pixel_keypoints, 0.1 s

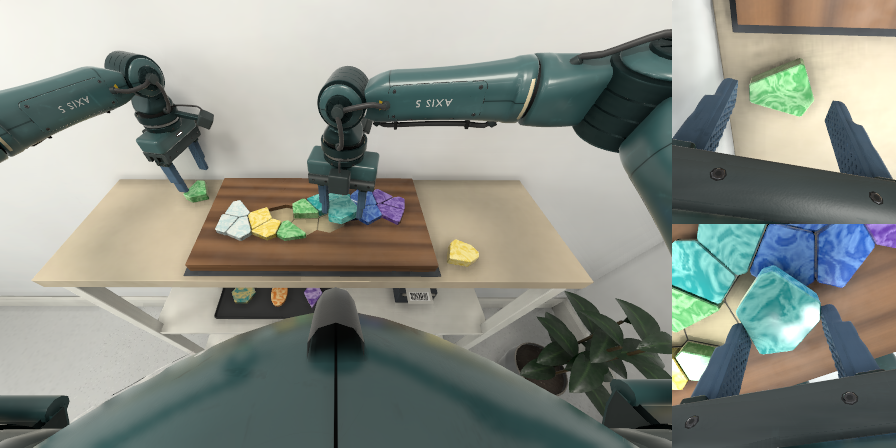R 13 -30 483, 0 65 76, 98 15 -14, 57. L -330 -112 566, 0 64 77, -21 75 -63, 71. Base. Head 0 50. Camera 423, 0 -64 -77

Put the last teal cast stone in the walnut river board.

R493400504478473502511482505 L322353507338446509362408506 B500500500
